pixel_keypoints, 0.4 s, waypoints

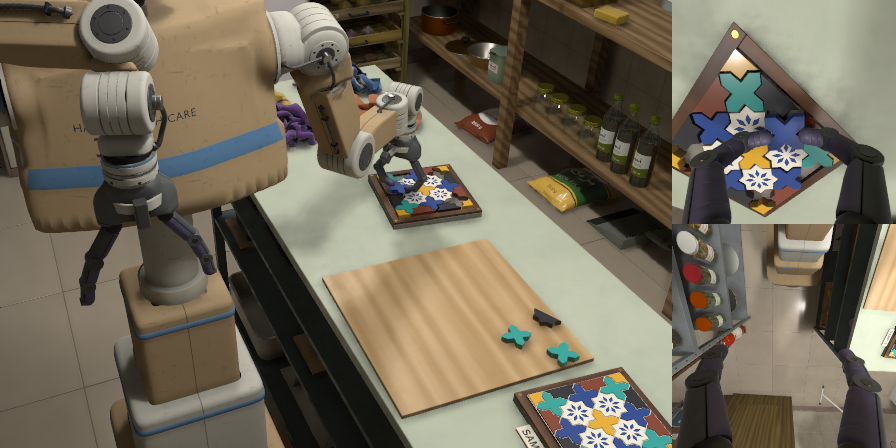R -225 67 952, 0 82 58, 92 -22 32, 126, tips 0 -74 146, 0 74 147. L 151 -83 1861, 0 82 58, -86 -30 42, 26, tips 0 23 130, 0 -20 131. Base. Camera 1843, 0 -82 -58

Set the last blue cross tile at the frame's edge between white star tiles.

R300457500253603500372559500 L565386503557449501568454504t500493497i500510495 B500500500
